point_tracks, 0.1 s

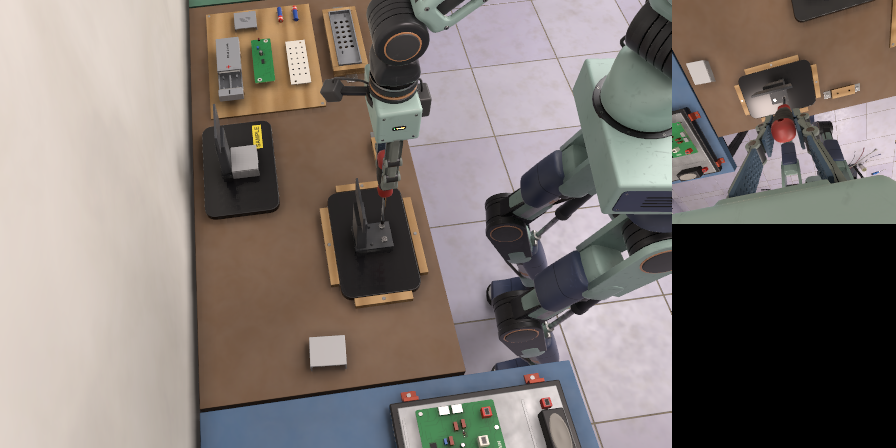R 79 -87 997, 2 52 85, -15 -84 52, 31. Base. Camera 1809, -2 -52 -85
0: (389.8, 115.9, 0.894)
1: (389.3, 180.2, 0.984)
2: (382.9, 154.2, 1.010)
base: (0.000, 0.000, 0.000)

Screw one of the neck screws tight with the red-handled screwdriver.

0: (390.2, 115.7, 0.894)
1: (390.3, 170.8, 0.992)
2: (382.1, 162.6, 1.001)
